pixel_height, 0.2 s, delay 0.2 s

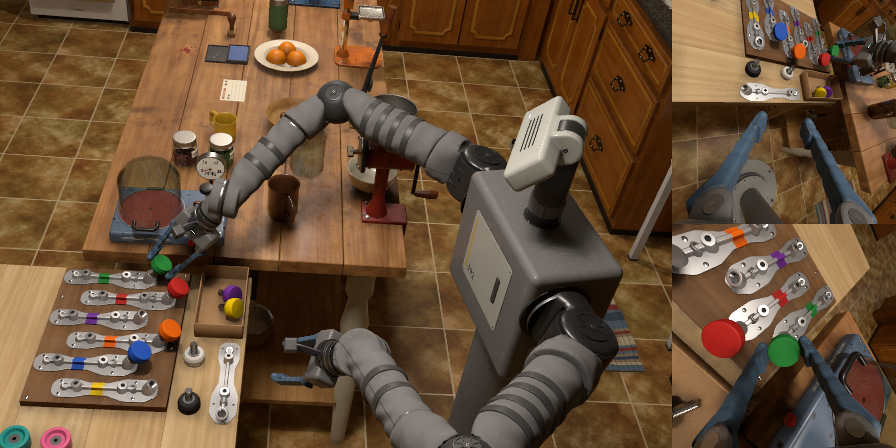R -297 1325 1371, -59 80 -6, -73 -51 45, 46. L 9 1224 1010, -52 70 48, 27 -40 87, 53. Camera 1346, 6 65 76, 100 -9 0

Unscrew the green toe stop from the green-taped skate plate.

R162262025485522500510 L286361122
